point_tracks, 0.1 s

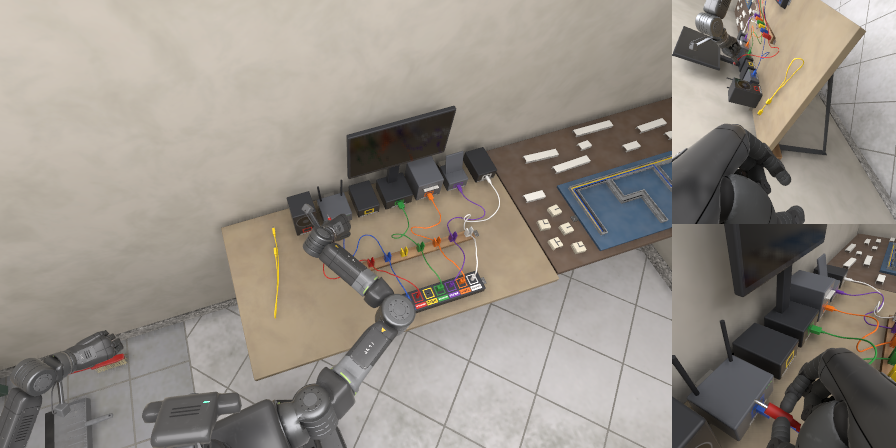R -15 -3 1510, -24 1 97, 88 -42 22, 0, tips 19 35 106, 19 55 108, 7 45 64, -10 42 57, -22 42 51. L -631 350 1245, -14 9 99, -92 37 -16, 11, tips 15 -28 124, 15 -65 125, 6 -43 74, -10 -40 66, -21 -39 60. Base. Camera 1461, -4 -48 -88
0: (339.5, 221.8, 1.393)
1: (328.0, 223.4, 1.508)
2: (333.2, 220.9, 1.512)
3: (0.019, 0.035, 0.106)
4: (0.019, 0.055, 0.108)
5: (0.007, 0.045, 0.064)
6: (-0.010, 0.042, 0.057)
7: (-0.022, 0.042, 0.051)
10: (92.9, 356.4, 1.127)
11: (104.6, 350.1, 1.242)
12: (115.7, 345.5, 1.247)
13: (0.015, -0.028, 0.124)
14: (0.015, -0.065, 0.125)
15: (0.006, -0.043, 0.074)
16: (-0.010, -0.040, 0.066)
17: (-0.021, -0.039, 0.060)
base: (0.000, 0.000, 0.000)

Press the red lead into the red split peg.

0: (324.5, 231.7, 1.414)
1: (316.1, 235.1, 1.529)
2: (321.4, 232.8, 1.533)
3: (0.019, 0.042, 0.103)
4: (0.020, 0.047, 0.103)
5: (0.007, 0.045, 0.063)
6: (-0.010, 0.043, 0.056)
10: (92.8, 356.9, 1.127)
11: (104.7, 350.2, 1.243)
12: (115.7, 345.5, 1.248)
13: (0.015, -0.027, 0.124)
14: (0.015, -0.066, 0.125)
16: (-0.010, -0.040, 0.065)
